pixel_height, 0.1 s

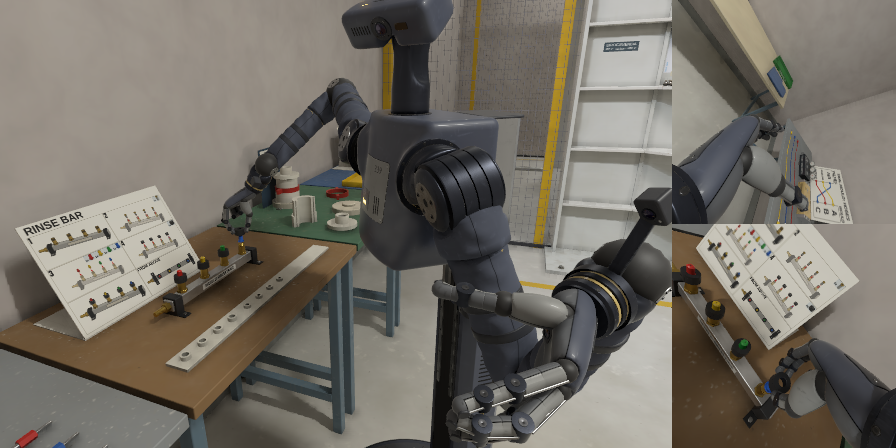R -318 447 1261, 1 100 0, -100 1 0, 24, tips 15 26 124, 24 64 125, 6 65 125, -10 43 56, -22 41 51. L 92 213 303, -100 -5 5, 7 -33 94, 96, tips 15 12 123, 21 -106 124, 4 -106 125, -13 -107 122, -28 -104 102. Base. Camera 575, -1 33 94, 100 3 0

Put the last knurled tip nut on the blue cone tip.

R238231119499500500485t502520494i498490497m500491496r500500500l501499501 L454342362 B500500500
